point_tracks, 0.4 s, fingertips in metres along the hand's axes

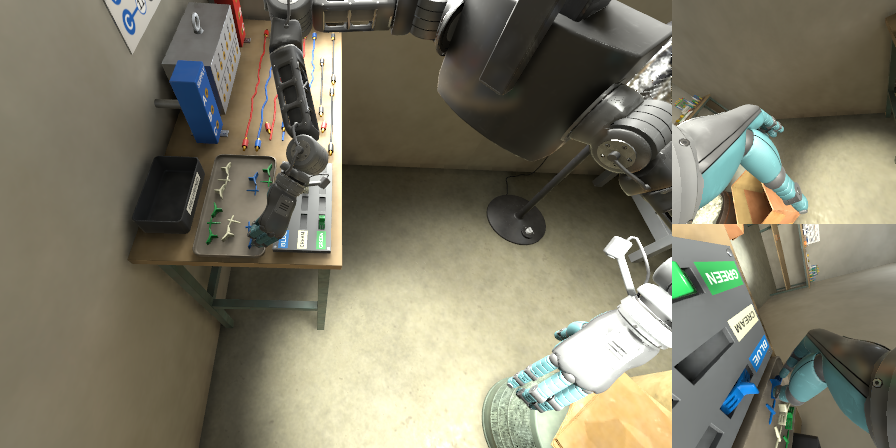R -183 29 748, -70 42 58, 2 82 -57, 6, tips 15 32 124, 15 62 126, 6 44 74, -10 40 66. L 311 207 493, -5 50 87, 78 -52 34, 96, tips 15 12 123, 21 -106 124, 4 -106 125, -13 -107 122. Camera 700, 5 -50 -87
0: (287.7, 212.7, 0.679)
1: (256.3, 230.6, 0.756)
2: (255.0, 240.2, 0.741)
3 thumb: (0.015, 0.032, 0.124)
4 index: (0.015, 0.062, 0.126)
5 middle: (0.006, 0.044, 0.074)
6 ring: (-0.010, 0.040, 0.066)
10: (600.1, 345.6, 0.389)
11: (560.6, 334.7, 0.513)
12: (517.3, 385.2, 0.473)
13 thumb: (0.015, 0.012, 0.123)
14 index: (0.021, -0.106, 0.124)
15 middle: (0.004, -0.106, 0.125)
16 ring: (-0.013, -0.107, 0.122)

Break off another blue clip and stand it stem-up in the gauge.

0: (288.4, 215.3, 0.688)
1: (257.2, 232.7, 0.764)
2: (255.9, 242.2, 0.750)
10: (600.2, 345.7, 0.389)
11: (560.7, 334.8, 0.513)
12: (517.4, 385.2, 0.473)
